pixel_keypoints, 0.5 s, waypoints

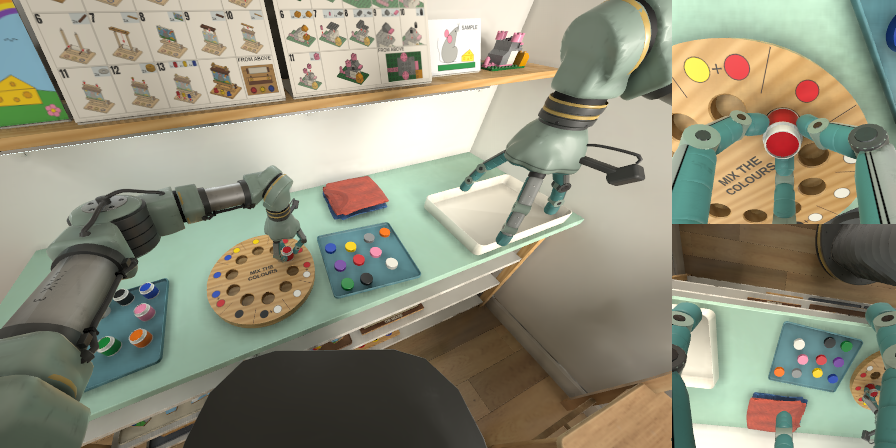R 301 -28 414, 0 72 69, -100 1 -1, 142, tips 0 -82 147, 71 41 147, -71 41 147. L -146 83 705, 0 72 69, 98 -15 16, 28, tips 0 21 146, 20 -12 146, -20 -11 146. Base. Camera 1380, 0 -72 -69

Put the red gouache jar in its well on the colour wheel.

R710378499713474499622475499 L445501511461540511442545509t500502500i501499500m499499500 B500500500
